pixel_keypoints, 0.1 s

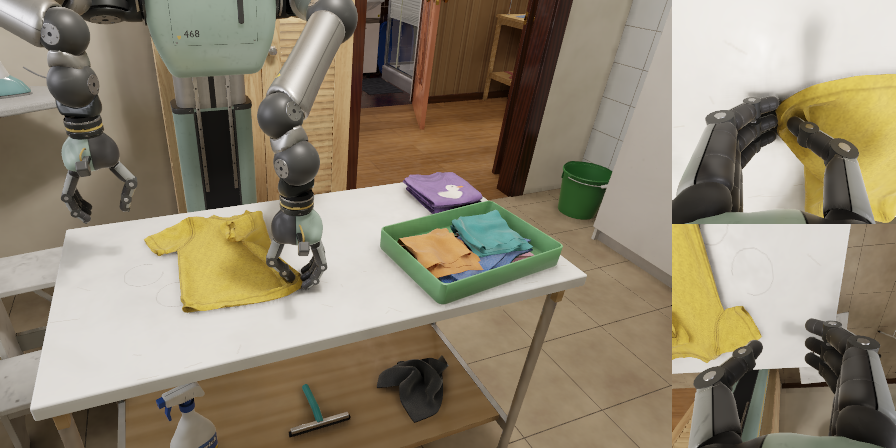R -442 -34 919, -3 85 52, -94 16 -31, 49, tips 0 -35 145, 23 32 147, 0 32 147, -23 32 147. L -74 98 917, -4 86 51, -99 3 -13, 10, tips 0 13 142, 23 -15 145, 0 -15 145, -23 -16 145. Base. Camera 1374, 3 -86 -51

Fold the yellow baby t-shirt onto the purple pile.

R255385500287468499252476501t500500500i500500500m500500500r500500500 L459494500454575500465574499t500495499i500502499m500503499r500503500 B500500500
